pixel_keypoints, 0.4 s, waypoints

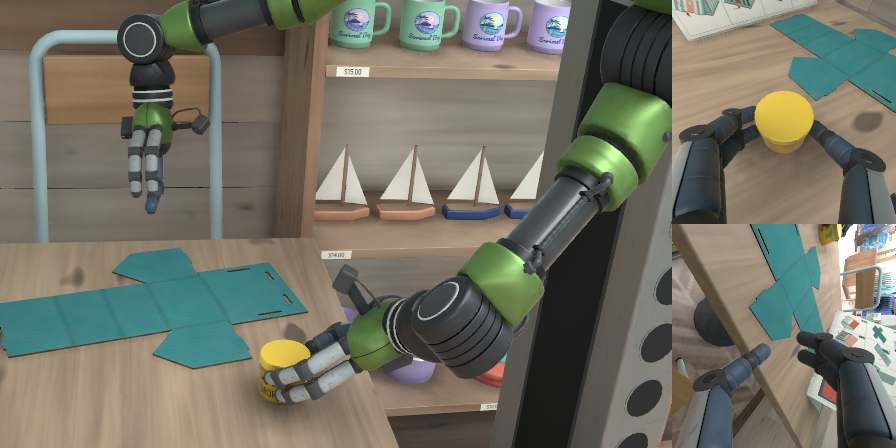R -267 -41 1348, 3 88 -48, -1 -48 -88, 28, tips 0 -23 145, 12 22 146, -12 22 146. L -49 161 1052, -84 38 38, 26 -33 91, 50, tips 0 34 146, 12 -34 147, -12 -32 147. Base. Camera 1384, 8 -90 -43

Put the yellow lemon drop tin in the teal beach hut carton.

R292354477306477490312452488t500500500i500500500m500500500 L547659500462698493448731507t500489497i500509499m500507499 B500500500
